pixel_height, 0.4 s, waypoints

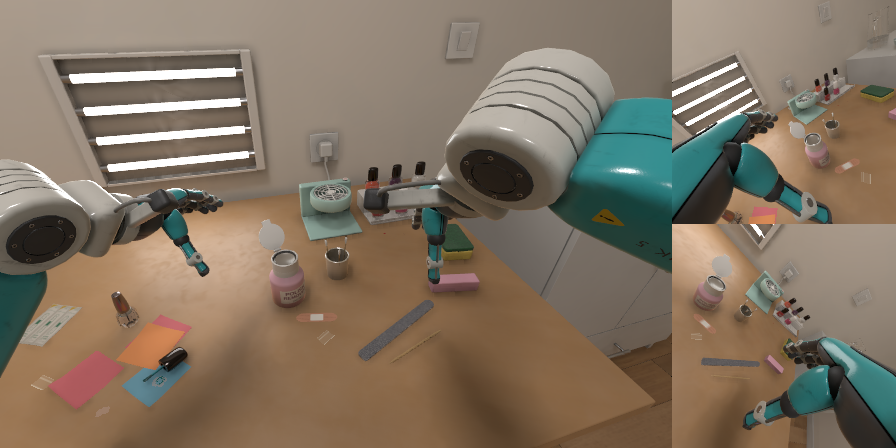R 88 191 249, -1 100 5, 5 -4 100, 63, tips 10 -8 81, 14 69 82, 3 70 83, -8 70 80, -19 69 68. L -137 209 292, 52 82 24, 12 20 -97, 63, tips 10 18 76, 14 -80 76, 3 -80 77, -8 -81 74, -19 -78 60. Camera 450, 0 55 83, 100 0 0

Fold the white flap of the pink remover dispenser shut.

R383251228503470499500 L238252171506464461500t500500500i500500500m500500500r500500501l500500500
